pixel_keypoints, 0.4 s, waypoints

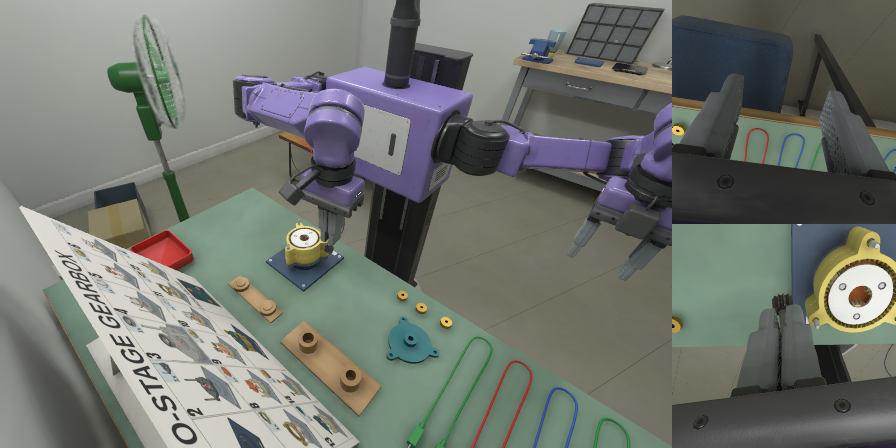R -10 19 581, -4 78 63, -85 -36 39, 7. L 419 54 500, -3 77 64, 75 44 -49, 60. Camera 501, 3 -77 -64

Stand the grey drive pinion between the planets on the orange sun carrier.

R461426473481501506474493506 L812456501792568501734532501
